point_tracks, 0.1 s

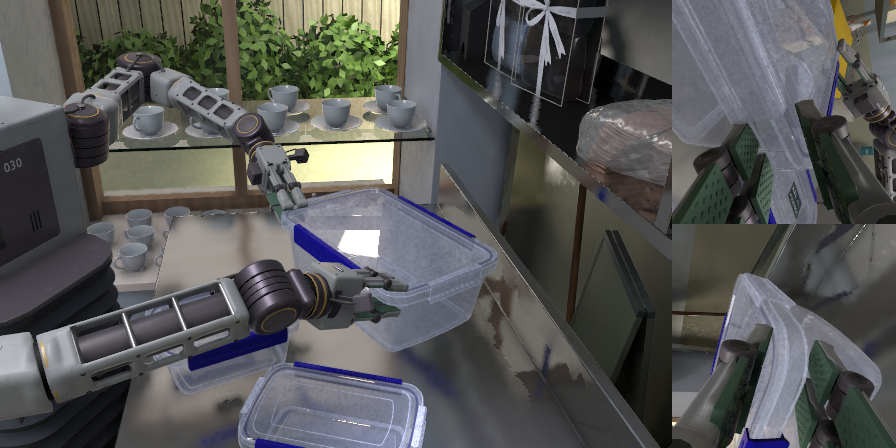R 76 108 985, 71 6 70, -28 94 20, 29. L -87 -30 1249, 39 70 -59, 18 -69 -70, 30. Camera 1580, 0 -89 -45
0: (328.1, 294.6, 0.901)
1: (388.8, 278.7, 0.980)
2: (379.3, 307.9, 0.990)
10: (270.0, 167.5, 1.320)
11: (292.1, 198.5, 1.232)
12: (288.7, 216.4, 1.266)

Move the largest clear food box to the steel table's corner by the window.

0: (327.9, 277.8, 0.934)
1: (383.5, 272.3, 1.017)
2: (379.7, 283.8, 1.021)
10: (271.1, 160.6, 1.354)
11: (291.9, 196.1, 1.276)
12: (290.7, 203.1, 1.291)
